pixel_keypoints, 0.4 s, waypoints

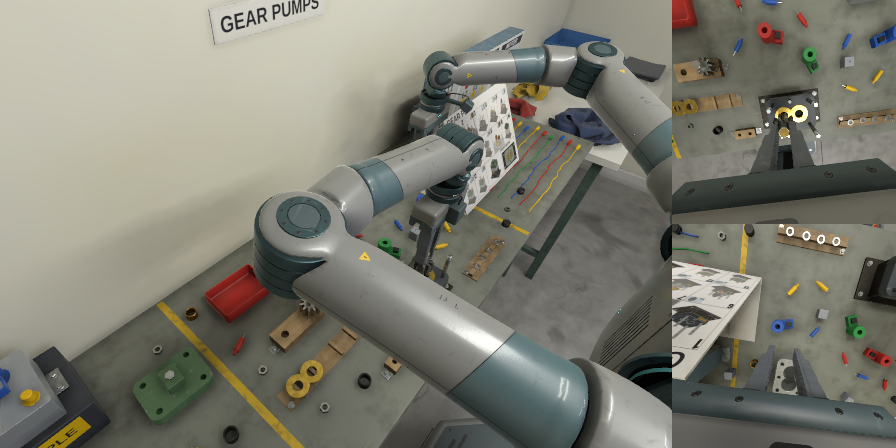R 235 -174 1074, -4 73 69, -63 51 -58, 34. L 188 63 807, -4 72 69, 65 -51 56, 19. Base. Camera 777, 4 -72 -69

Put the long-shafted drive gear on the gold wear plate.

R590349499586401499577413499 L598486510589544502583552515 B500499500
